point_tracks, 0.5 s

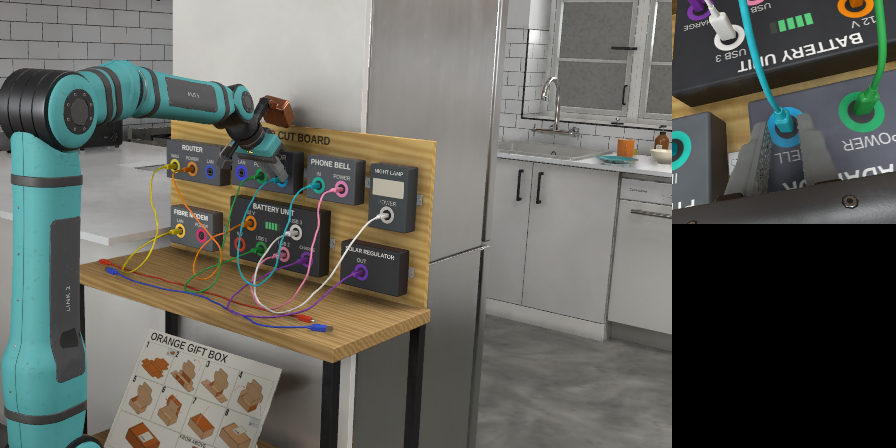R -135 -113 1978, 40 60 69, -79 -15 59, 23. Camera 545, 4 -98 -20
0: (251.6, 138.5, 1.895)
1: (283.3, 174.9, 1.965)
2: (269.1, 172.6, 1.991)

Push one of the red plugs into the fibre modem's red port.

0: (245.2, 133.9, 1.879)
1: (277.6, 170.3, 1.949)
2: (263.4, 168.0, 1.975)
